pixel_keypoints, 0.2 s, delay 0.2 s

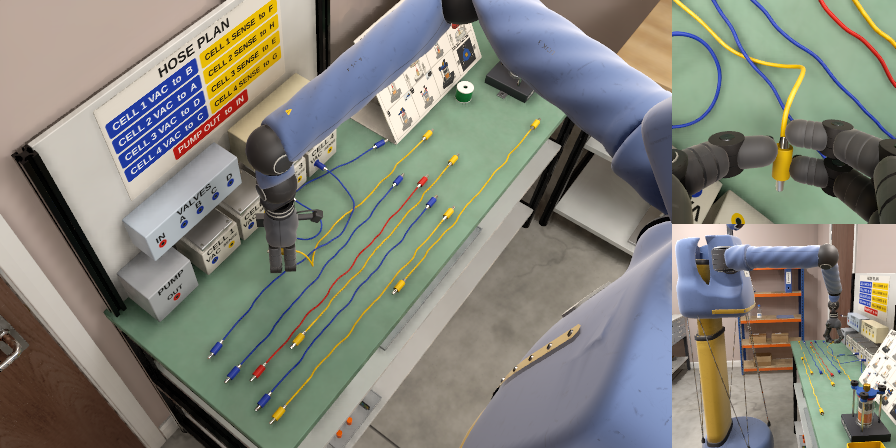R -113 64 1462, -1 53 85, 4 85 -53, 7, tips 0 -17 158, 15 10 160, -15 15 160. Base. Camera 1319, 0 -56 -83

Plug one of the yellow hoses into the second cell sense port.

R448475521454513518450524522t500505497i500494497m500496498 B500500500
